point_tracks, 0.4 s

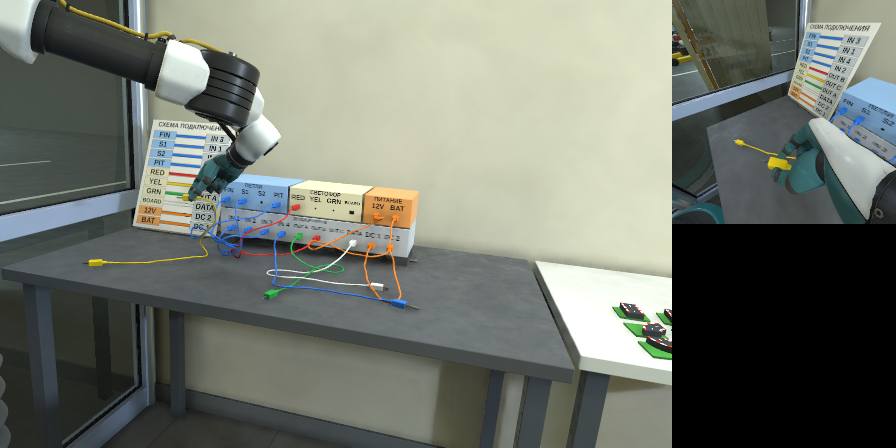R -335 -68 1098, -61 79 -7, -39 -23 89, 5, tips 16 31 124, 17 57 126, 6 46 62, -10 43 55, -22 42 50. Base. Camera 395, 6 -97 -23
0: (223.7, 153.7, 1.106)
1: (192.1, 194.7, 1.087)
2: (190.8, 192.8, 1.109)
3: (0.016, 0.031, 0.124)
4: (0.017, 0.057, 0.126)
5: (0.006, 0.046, 0.062)
6: (-0.010, 0.043, 0.055)
7: (-0.022, 0.042, 0.050)
base: (0.000, 0.000, 0.000)

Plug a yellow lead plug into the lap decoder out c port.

0: (238.6, 146.2, 1.101)
1: (206.8, 187.0, 1.084)
2: (205.6, 185.6, 1.102)
3: (0.018, 0.043, 0.120)
4: (0.019, 0.044, 0.121)
6: (-0.010, 0.042, 0.056)
